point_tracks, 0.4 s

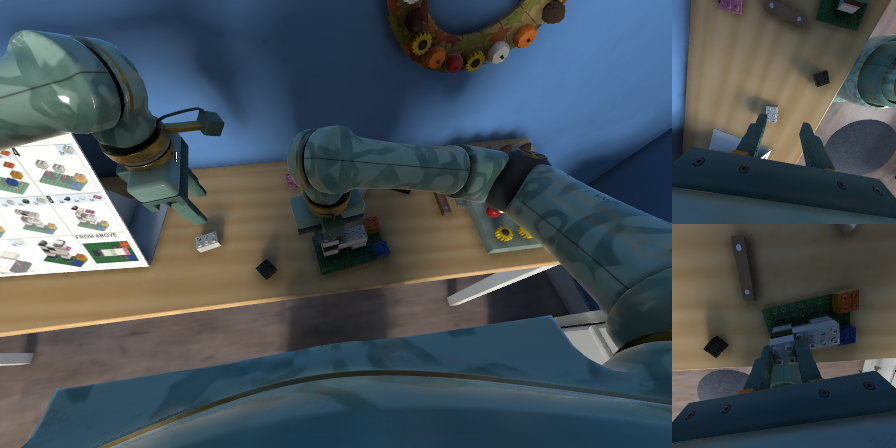R -14 21 482, -1 47 88, 96 -24 14, 30. L -236 -34 414, 0 47 88, 27 85 -45, 47. Base. Camera 530, 0 -47 -88
0: (326.3, 199.9, 0.377)
1: (315.6, 236.7, 0.479)
2: (340.0, 230.4, 0.486)
10: (148.9, 152.3, 0.308)
11: (197.0, 219.7, 0.399)
12: (196.6, 187.9, 0.429)
base: (0.000, 0.000, 0.000)

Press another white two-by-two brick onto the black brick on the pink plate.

0: (326.1, 201.0, 0.380)
1: (322.9, 235.4, 0.484)
2: (332.6, 232.9, 0.487)
10: (148.9, 152.3, 0.308)
11: (196.9, 219.7, 0.399)
12: (196.6, 187.9, 0.429)
